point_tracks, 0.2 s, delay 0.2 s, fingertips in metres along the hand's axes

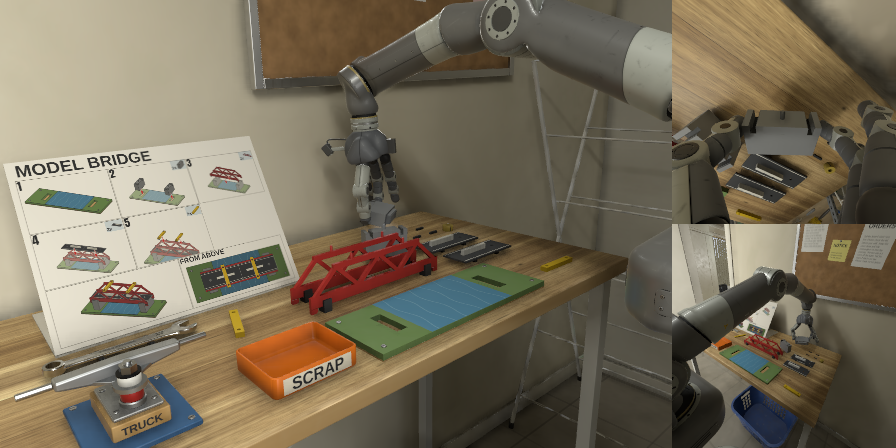R 82 -39 1217, 10 96 26, 32 -28 90, 85, tips 0 -58 176, 30 97 176, 0 50 178, -30 103 173. Camera 370, -4 -96 -27
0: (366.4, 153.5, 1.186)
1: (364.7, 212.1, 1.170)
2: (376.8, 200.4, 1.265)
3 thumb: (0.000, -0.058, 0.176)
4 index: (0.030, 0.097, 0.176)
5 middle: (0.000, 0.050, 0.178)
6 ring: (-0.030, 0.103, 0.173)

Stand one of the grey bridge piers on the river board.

0: (365.2, 155.1, 1.179)
1: (376.4, 212.1, 1.168)
2: (374.4, 202.0, 1.255)
3 thumb: (0.000, -0.055, 0.176)
4 index: (0.030, 0.109, 0.169)
5 middle: (0.000, 0.045, 0.178)
6 ring: (-0.030, 0.108, 0.169)
